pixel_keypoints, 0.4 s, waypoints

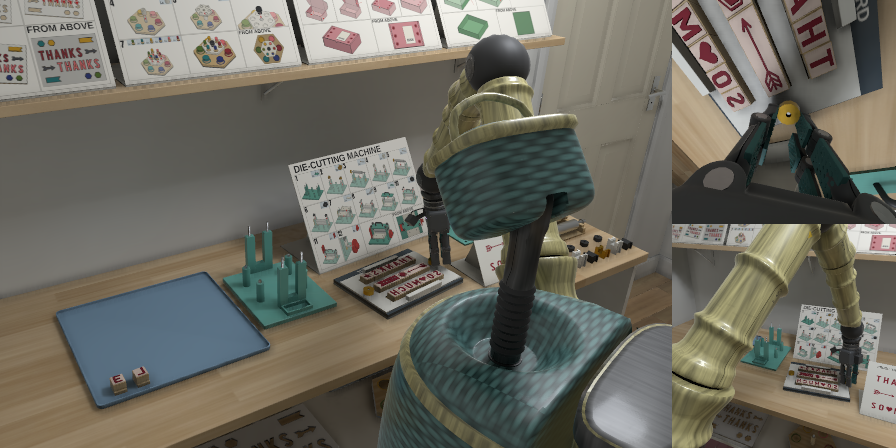R 279 84 1766, 14 89 43, 1 -44 90, 25. Camera 914, 3 -89 -45

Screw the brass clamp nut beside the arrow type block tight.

R598485500602551502602541497
